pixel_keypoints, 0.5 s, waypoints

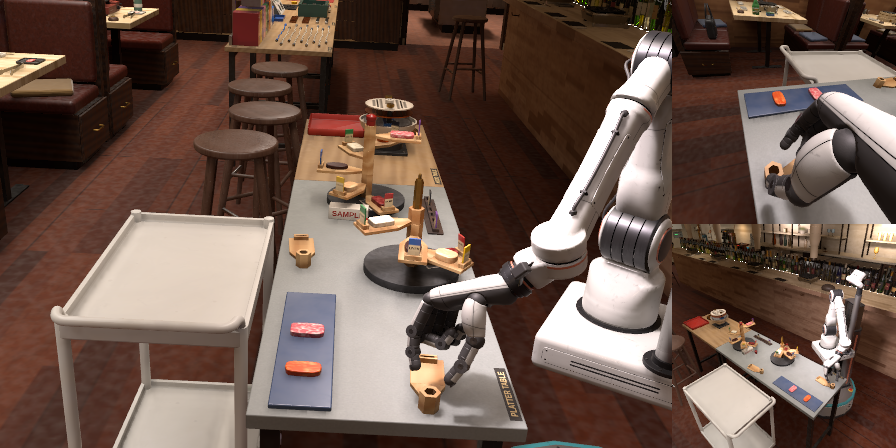R 169 246 1269, -31 95 0, -81 -27 52, 27, tips 22 33 177, 22 101 178, 9 61 105, -14 57 94, -31 55 84. Base. Camera 789, 5 -92 -39

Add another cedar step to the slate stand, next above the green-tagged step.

R619622496609728497587714494t500500500i500500500m500500500r500500500l500500500 B500500500
